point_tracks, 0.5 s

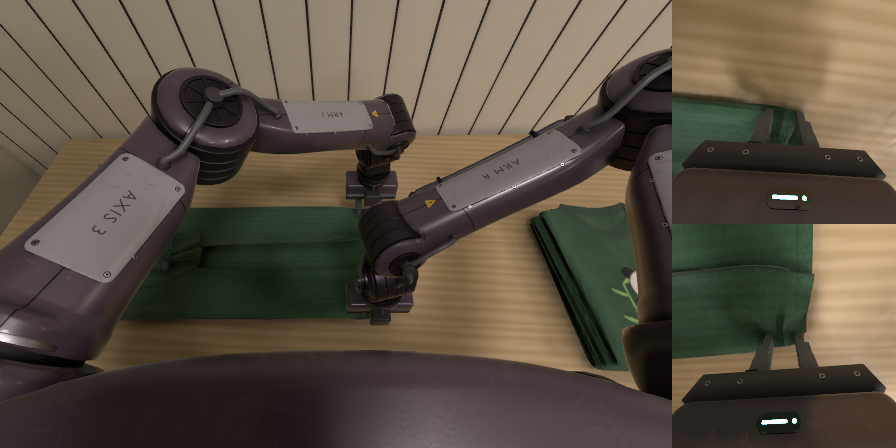R 75 178 579, 0 52 85, 100 -1 0, 31. L 77 -36 711, 0 52 85, 100 0 0, 31. Base. Head 0 58. Camera 602, 0 -53 -85
0: (378.8, 291.7, 0.477)
1: (359.0, 310.1, 0.579)
2: (383.6, 309.8, 0.579)
10: (370.9, 177.1, 0.609)
11: (375.8, 208.6, 0.711)
12: (355.6, 208.7, 0.711)
base: (0.000, 0.000, 0.000)
head: (-0.003, 1.012)

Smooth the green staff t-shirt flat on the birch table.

0: (375.6, 291.4, 0.480)
1: (359.2, 310.0, 0.582)
2: (377.9, 309.7, 0.582)
10: (368.2, 178.0, 0.612)
11: (370.8, 209.4, 0.714)
12: (355.8, 209.4, 0.713)
head: (-0.005, 1.011)
